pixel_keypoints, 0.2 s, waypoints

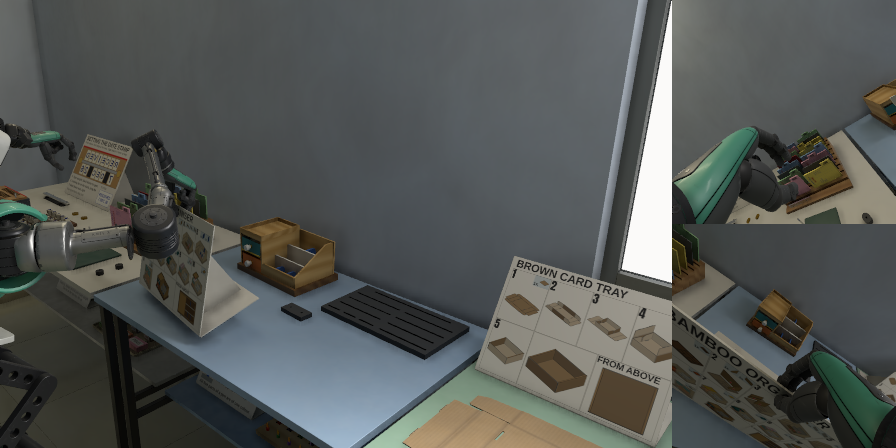R -439 -32 1685, -12 96 25, 76 -8 65, 0, tips 15 40 124, 24 53 124, 6 53 126, -10 43 56, -22 42 51. L -830 -192 1859, 27 69 67, -51 69 -51, 30, tips 15 -24 125, 23 -70 125, 7 -70 126, -10 -41 66, -21 -39 60. Base. Camera 1605, 1 -94 -33

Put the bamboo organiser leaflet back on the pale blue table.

R345423503339487504346486503t501520492i497489495m499489494r500499500l500500500 L208359500t500500500m500499500r500500500l500500499 B500500500
